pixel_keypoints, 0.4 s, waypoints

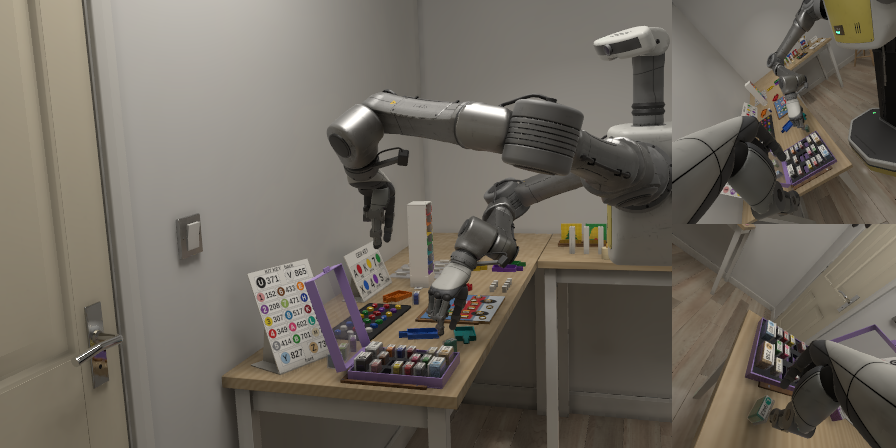R 263 243 1812, -6 97 25, -69 14 -71, 18, tips 15 27 134, 17 75 136, 7 47 80, -11 43 71. L 89 26 1463, 5 99 16, -30 17 -94, 29, tips 14 -20 134, 17 -82 136, 7 -47 80, -11 -43 71. Base. Camera 609, -6 -99 -16

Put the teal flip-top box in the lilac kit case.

R618584498618651501606658500t500500500i500500500m500500500r500500499 L543426500542523501548517498m500500500r500500500 B500500500
